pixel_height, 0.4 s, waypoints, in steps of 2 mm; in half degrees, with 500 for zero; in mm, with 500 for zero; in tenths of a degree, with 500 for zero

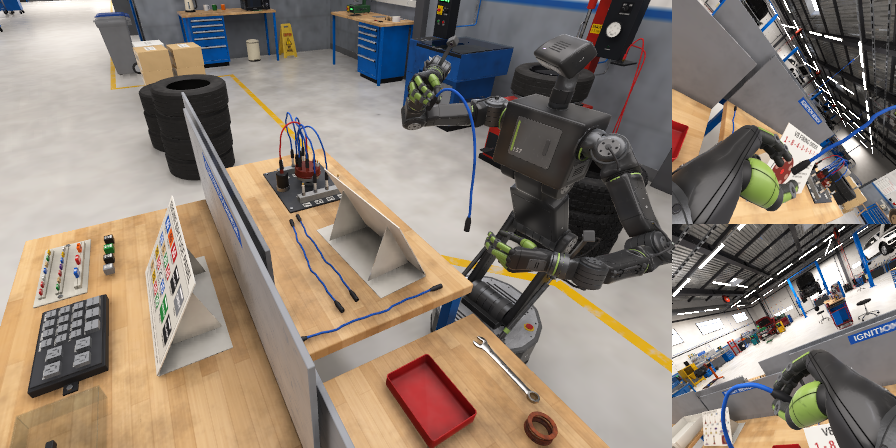R 263 312 1002, 19 32 -93, -94 -22 -26, 10, tips 15 34 124, 24 57 125, 6 59 125, -10 43 56, -22 42 51. L 435 610 777, -41 3 91, 91 -1 41, 26, tips 15 -26 124, 24 -67 125, 6 -68 125, -10 -40 66, -21 -39 59. Base. Camera 1708, 0 59 81, 100 0 0

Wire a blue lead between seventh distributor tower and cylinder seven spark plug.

R432098698500500500490t503518494i498491497m500492496r500499500l500500500 L474225551491496497504t500502500i500498500m500498500r500500501l501500499 B500500500
